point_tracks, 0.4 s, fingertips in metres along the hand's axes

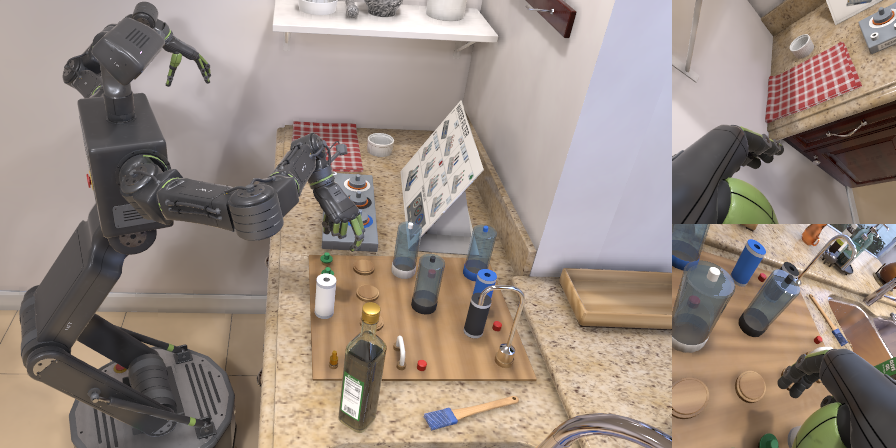R 12 31 1505, -7 82 57, 76 41 -50, 71, tips 15 4 125, 24 90 125, 6 90 126, -10 40 66, -21 39 59. L -449 -434 1929, -6 82 56, -92 18 -36, 96, tips 15 12 123, 21 -106 124, 4 -106 125, -13 -107 122, -28 -104 102. Base. Camera 1022, 7 -82 -57
0: (344.3, 192.9, 1.437)
1: (325.6, 227.9, 1.527)
2: (355.1, 244.1, 1.482)
3 thumb: (0.015, 0.004, 0.125)
4 index: (0.024, 0.090, 0.125)
5 middle: (0.006, 0.090, 0.126)
6 ring: (-0.010, 0.040, 0.066)
7 little: (-0.021, 0.039, 0.059)
10: (184.2, 41.0, 1.861)
11: (167.7, 81.8, 1.908)
12: (206.0, 78.1, 1.950)
13 thumb: (0.015, 0.012, 0.123)
14 index: (0.021, -0.106, 0.124)
15 middle: (0.004, -0.106, 0.125)
16 ring: (-0.013, -0.107, 0.122)
17 little: (-0.028, -0.104, 0.102)
base: (0.000, 0.000, 0.000)

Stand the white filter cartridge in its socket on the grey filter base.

0: (333.0, 213.1, 1.349)
1: (317.8, 247.0, 1.447)
2: (341.4, 268.7, 1.388)
7 little: (-0.022, 0.039, 0.059)
10: (184.0, 40.9, 1.861)
11: (167.5, 81.7, 1.907)
12: (205.7, 78.1, 1.949)
